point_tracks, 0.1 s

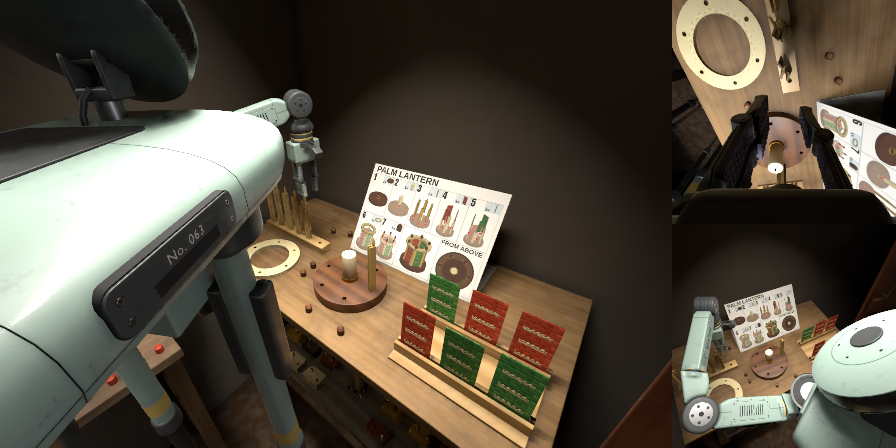R -86 -114 946, 7 85 52, 80 -36 48, 34. Base. Camera 631, -7 -85 -52
0: (302.4, 148.4, 0.884)
1: (299.8, 188.9, 0.933)
2: (314.5, 183.7, 0.959)
base: (0.000, 0.000, 0.000)

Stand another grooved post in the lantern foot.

0: (297.0, 148.5, 0.913)
1: (295.6, 188.2, 0.959)
2: (308.4, 182.4, 0.991)
